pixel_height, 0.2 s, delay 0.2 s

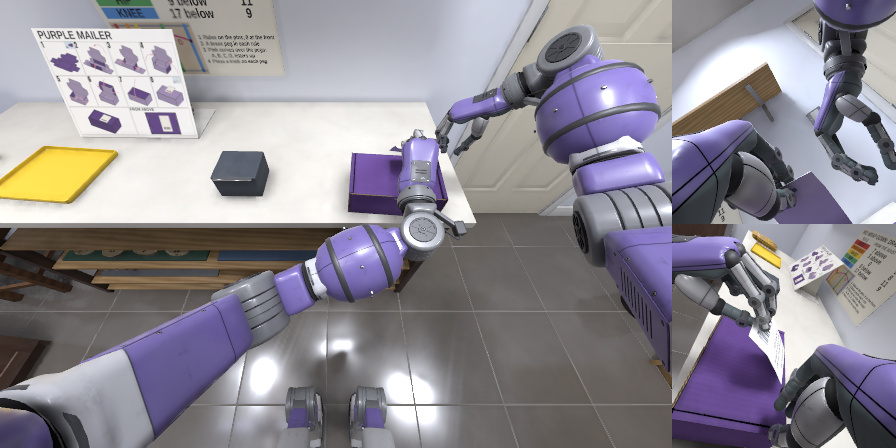R 281 349 457, 0 100 0, -91 0 42, 15, tips 15 32 124, 21 61 125, 4 62 126, -13 63 122. L 173 320 411, 8 45 89, -4 89 -45, 0, tips 15 -43 124, 24 -53 125, 7 -55 124, -10 -43 56. Base. Head 0 56. Camera 491, 0 83 56, 100 0 0

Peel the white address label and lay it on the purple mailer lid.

R443148140502500498499t500500501i500500500m500500500r500500500 L410158149504500500500t501493498i499504499m500504498r500500500 B500500500
